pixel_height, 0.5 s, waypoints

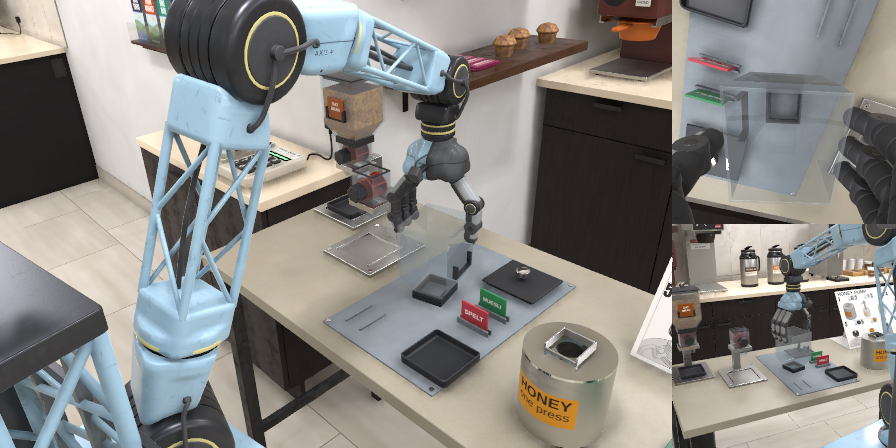R 158 535 992, 0 100 1, -81 0 58, 112, tips 0 -71 176, 30 64 178, 0 65 178, -30 65 178. Base. Camera 697, -3 47 88, 100 6 0

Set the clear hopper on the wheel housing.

R435225156500500500474t500508500i500491500m500492500r500491500 B500500500
